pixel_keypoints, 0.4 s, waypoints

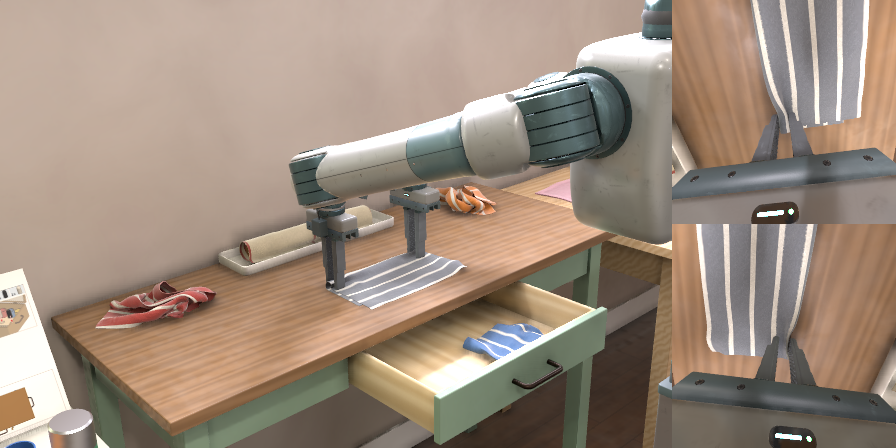R 198 67 1968, 6 94 32, -63 -21 75, 18. L -1 131 1816, 6 95 32, 63 21 -74, 19. Base. Camera 1622, -4 -94 -34

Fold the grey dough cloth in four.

R579472498585544499577539496 L497513497505590499496585495 B500500500
